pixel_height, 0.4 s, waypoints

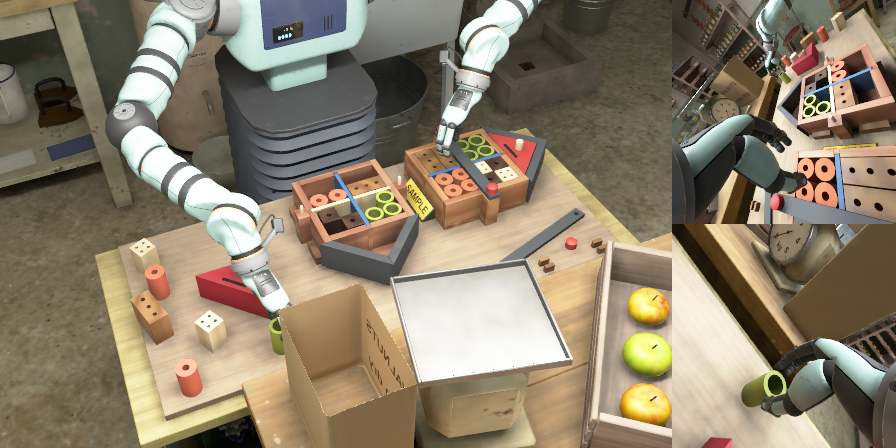R -138 1024 823, 0 100 0, 53 0 -85, 39, tips 12 13 105, 20 65 106, 6 65 106. L 186 928 1182, -1 100 0, 48 0 88, 39, tips 13 -13 105, 20 -65 105, 5 -65 105. Base. Camera 1107, -3 69 72, 100 4 0

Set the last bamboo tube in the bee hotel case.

R279325079500500500477t500505500i500492500m500491500 L450143179500500500499t500501500i500500500m500500500 B500500500
